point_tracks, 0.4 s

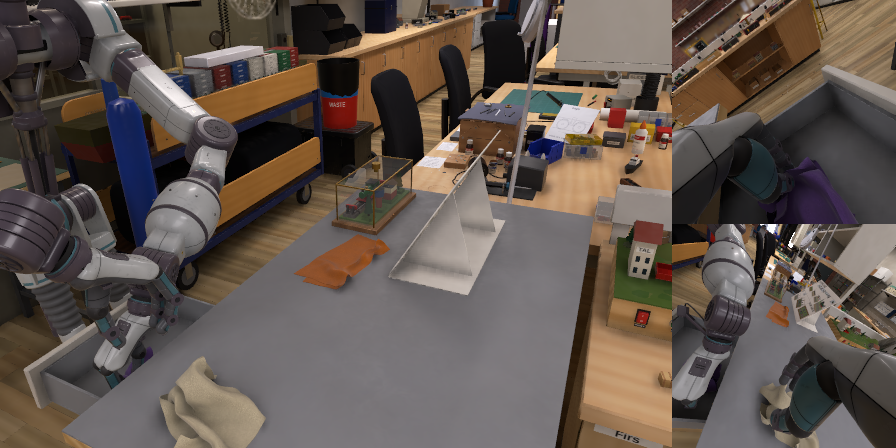R -314 165 816, 3 90 44, 73 -32 60, 42, tips 22 27 153, 30 89 155, 6 90 154. L -418 333 1058, 8 85 52, 48 -49 73, 0, tips 22 -43 153, 31 -62 155, 6 -58 153. Base. Camera 1506, -3 -90 -44
0: (120.7, 261.7, 0.764)
1: (117.6, 336.0, 0.798)
2: (155.4, 318.8, 0.835)
3: (0.022, 0.027, 0.153)
4: (0.030, 0.089, 0.155)
5: (0.006, 0.090, 0.154)
10: (113.7, 342.3, 0.996)
11: (135.3, 381.6, 1.065)
12: (127.8, 388.6, 1.050)
13: (0.022, -0.043, 0.153)
14: (0.031, -0.062, 0.155)
15: (0.006, -0.058, 0.153)
base: (0.000, 0.000, 0.000)

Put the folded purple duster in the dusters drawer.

0: (120.7, 261.8, 0.764)
1: (117.7, 336.1, 0.798)
2: (155.3, 318.9, 0.835)
3: (0.021, 0.027, 0.153)
5: (0.006, 0.089, 0.154)
10: (115.8, 339.8, 1.000)
11: (137.2, 379.0, 1.069)
12: (129.4, 386.2, 1.054)
13: (0.022, -0.047, 0.153)
14: (0.030, -0.071, 0.155)
15: (0.006, -0.070, 0.154)
